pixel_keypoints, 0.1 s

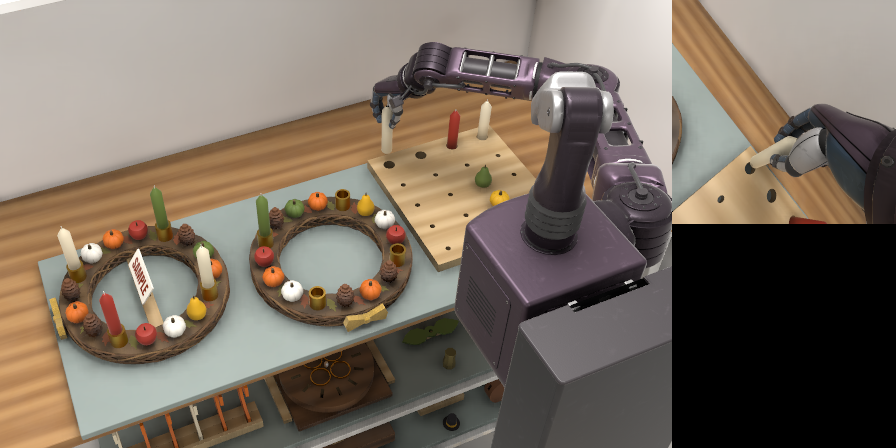R 99 -199 1653, 1 69 72, -62 -56 54, 14, tips 12 26 104, 20 53 105, 5 54 105, -8 34 50, -18 33 45. Base. Camera 2074, -1 -69 -72

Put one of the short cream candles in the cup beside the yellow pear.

R537272474540354477533347473t501511497i499495499m500494497r500500499l500500499 B500500500
